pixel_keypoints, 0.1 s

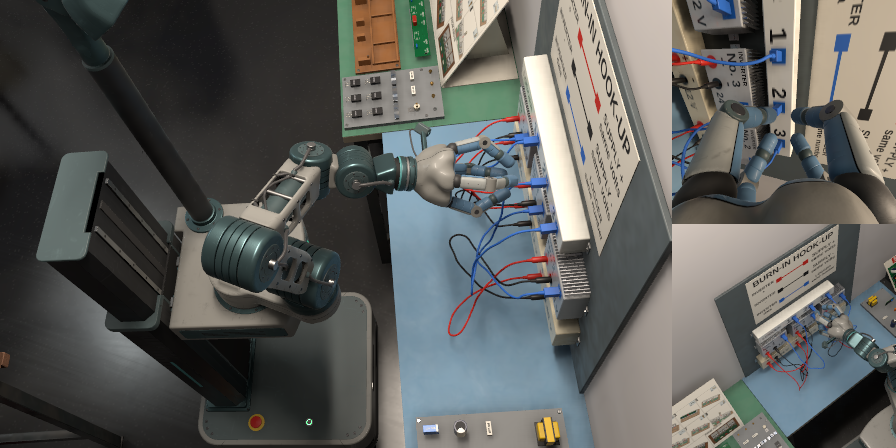R 290 -81 1177, 99 3 11, 9 28 -96, 34, tips 0 -27 157, 26 0 157, 0 26 157, -27 0 157. Base. Camera 1377, -16 -47 -87

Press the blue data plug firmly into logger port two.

R607435516669433510678441516t500505499i493500498m500493498r507500498
